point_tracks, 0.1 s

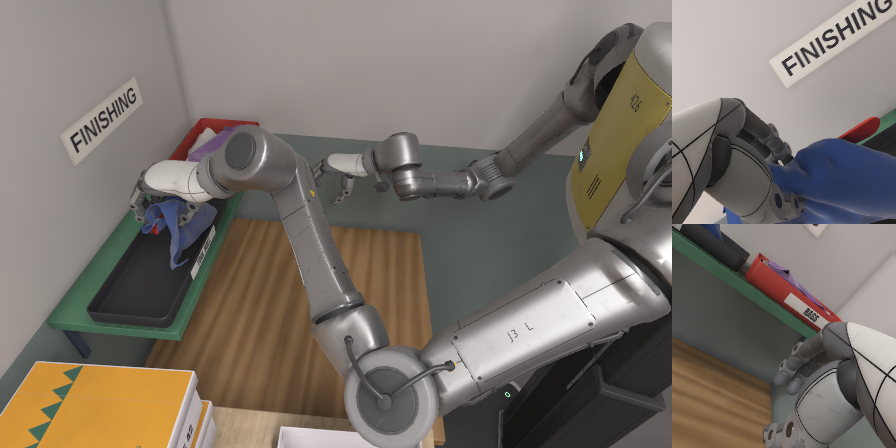R -28 -73 969, -35 61 71, -88 -47 -3, 39, tips 14 23 134, 25 78 135, 7 79 135, -11 79 131. L -282 -17 646, -41 60 69, 90 38 20, 24, tips 15 -29 135, 25 -68 136, 7 -68 135, -12 -68 132. Base. Camera 885, 4 -75 -66
0: (341.2, 159.7, 0.884)
1: (334.2, 199.7, 0.970)
2: (313.6, 188.6, 0.969)
3: (0.014, 0.023, 0.134)
4: (0.025, 0.078, 0.135)
5: (0.007, 0.079, 0.135)
6: (-0.011, 0.079, 0.131)
10: (175.7, 162.5, 0.563)
11: (179.9, 218.1, 0.650)
12: (154.3, 208.1, 0.641)
13: (0.015, -0.029, 0.135)
14: (0.025, -0.068, 0.136)
15: (0.007, -0.068, 0.135)
16: (-0.012, -0.068, 0.132)
base: (0.000, 0.000, 0.000)

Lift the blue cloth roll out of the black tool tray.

0: (341.5, 159.7, 0.884)
1: (334.3, 199.7, 0.970)
2: (313.8, 188.6, 0.968)
10: (175.7, 162.8, 0.562)
11: (175.7, 216.7, 0.648)
12: (158.8, 210.2, 0.642)
13: (0.016, -0.041, 0.132)
14: (0.025, -0.063, 0.134)
15: (0.006, -0.067, 0.134)
16: (-0.012, -0.064, 0.131)
